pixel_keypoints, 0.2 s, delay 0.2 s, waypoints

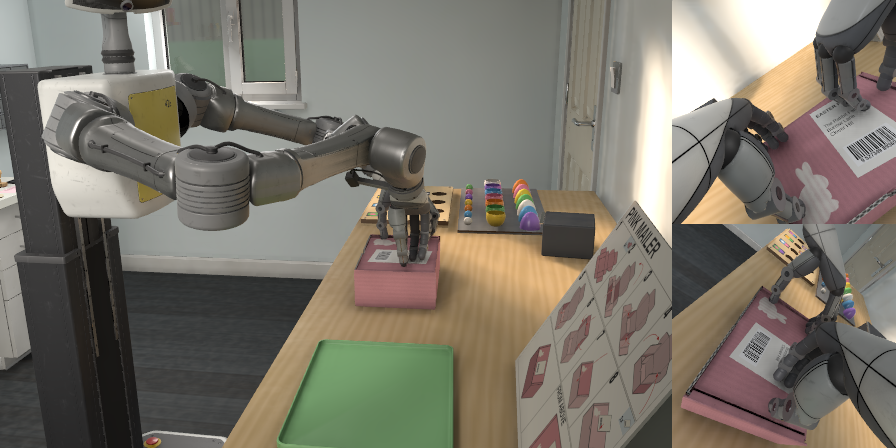R 132 60 1290, 4 98 20, 31 -20 93, 22, tips 15 32 134, 25 70 136, 6 70 136, -11 70 131. L 145 21 1435, 3 99 14, -95 -2 32, 74, tips 11 -6 134, 25 -96 135, 7 -95 134, -11 -97 132. Base. Camera 1347, -3 -96 -28

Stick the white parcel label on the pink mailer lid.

R560446531559541528563532531t500500500i500500500m500499500 L566434502544517502589520501t500500500i500500500m499495503r500500500 B500500500
